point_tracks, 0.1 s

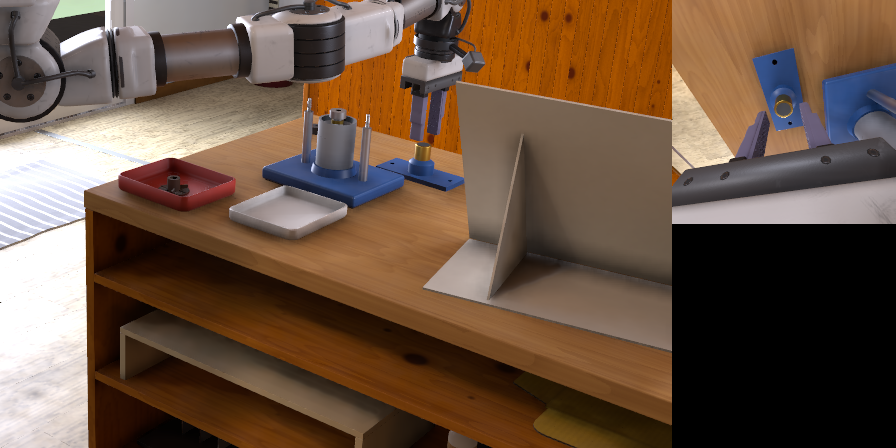R 144 -152 1800, -8 92 38, -60 26 -76, 41. Base. Camera 608, 7 -92 -38
0: (433.4, 55.5, 1.754)
1: (434.6, 125.0, 1.823)
2: (414.4, 132.2, 1.777)
base: (0.000, 0.000, 0.000)

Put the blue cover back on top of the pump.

0: (432.2, 65.3, 1.761)
1: (433.5, 134.2, 1.830)
2: (413.4, 141.6, 1.784)
